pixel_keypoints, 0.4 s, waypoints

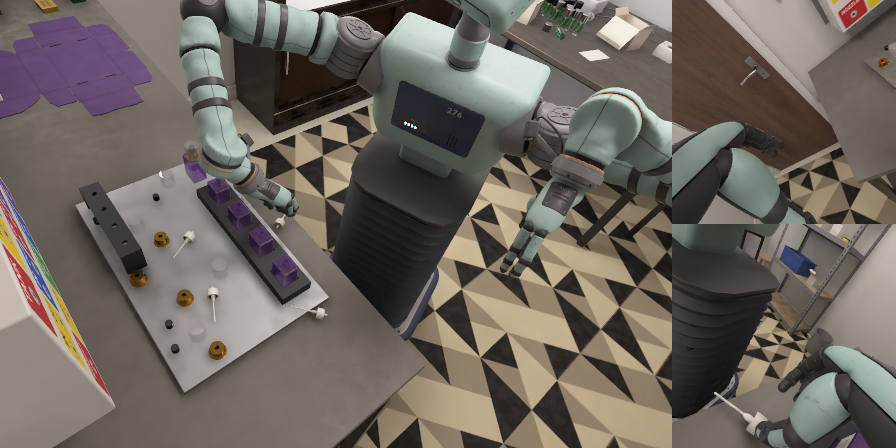R -121 -32 940, -4 41 91, 93 36 -12, 23, tips 12 15 104, 13 63 105, 5 37 63. L 270 32 635, -14 62 77, 49 -63 60, 81, tips 13 10 103, 18 -89 104, 3 -90 105. Base. Camera 784, 14 -62 -77

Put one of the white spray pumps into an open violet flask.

R438458538432489534451500533t501500500i500501500m500500500 B500500500
